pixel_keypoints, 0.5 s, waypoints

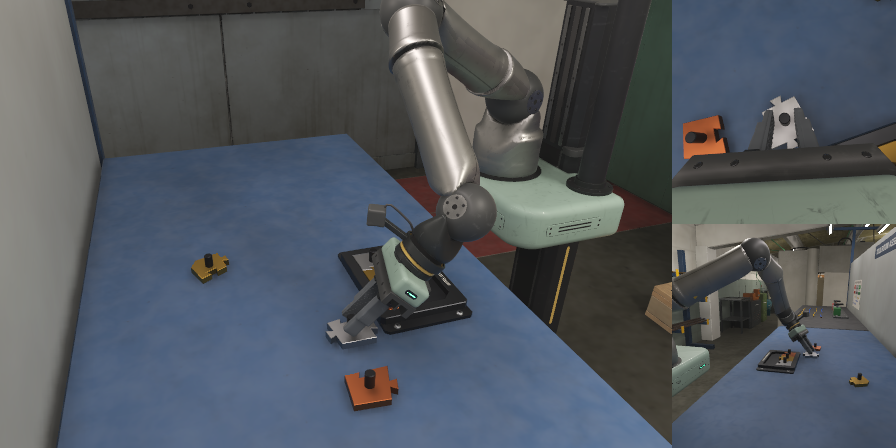R 24 137 774, -65 68 33, -5 -47 88, 25. Base. Camera 517, 0 -88 -47

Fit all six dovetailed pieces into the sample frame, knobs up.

R574543490516633505516621477 B500500500
